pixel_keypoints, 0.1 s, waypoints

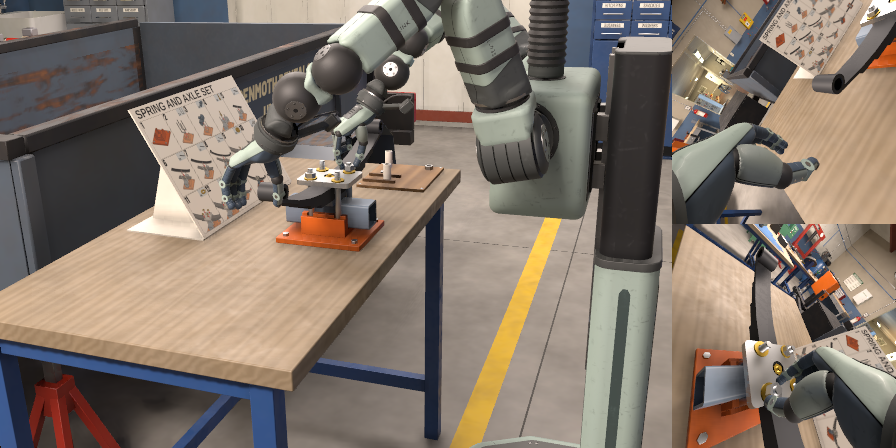R 26 -124 1650, 1 94 33, -95 11 -30, 9, tips 12 24 104, 13 55 105, 5 37 53, -8 35 47. L -120 -32 1254, 3 94 34, 82 17 -55, 40, tips 37 -22 103, 17 -75 105, 6 -75 107, -11 -74 102. Base. Camera 1388, -3 -94 -34

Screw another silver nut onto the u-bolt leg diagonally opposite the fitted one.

R511318502515402506508408493t500496500i500504500m500499503r500499502 L417355501438472501406462502t500500500i500500501m500501500r500499500 B500500500
